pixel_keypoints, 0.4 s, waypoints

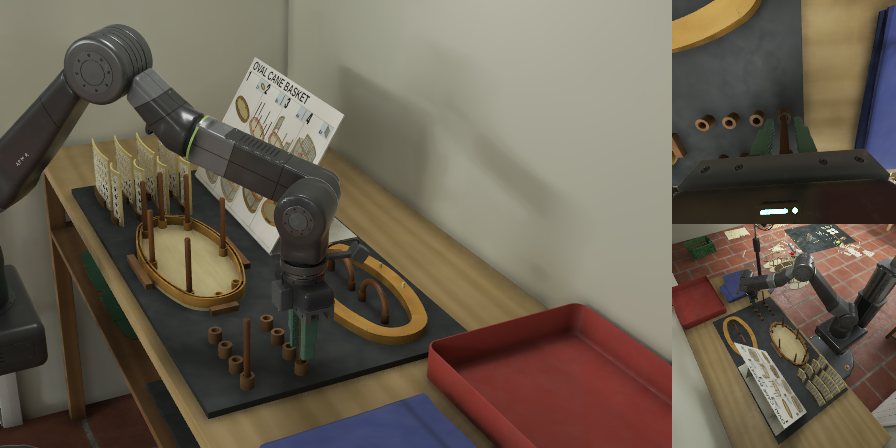R -51 183 1360, -4 90 44, 46 40 -79, 28. Base. Camera 824, 4 -90 -44

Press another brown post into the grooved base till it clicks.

R468575500463673492468683509 B500500500
